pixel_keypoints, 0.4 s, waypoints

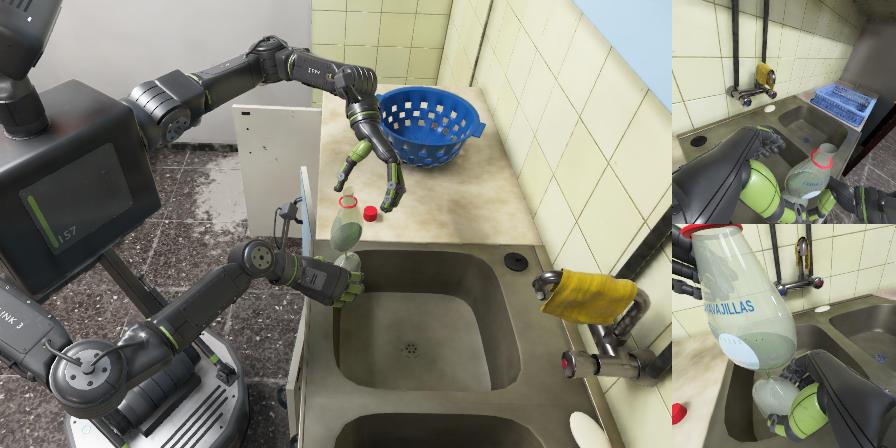R 17 98 973, 33 6 94, 87 37 -33, 43, tips 15 16 124, 22 75 125, 3 74 125, -13 70 121, -27 70 109. L 50 -53 893, -39 92 5, -87 -38 31, 82, tips 15 2 124, 21 -95 125, 4 -95 125, -13 -96 121, -27 -95 107. Camera 837, 3 -70 -71

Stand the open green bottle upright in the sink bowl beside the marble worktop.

R486575499497563496518577501t502529493i499484497m500492498r501497499l500500500 L538407495495485490530508499t500486500i500514500m500513500r500513500l500512502
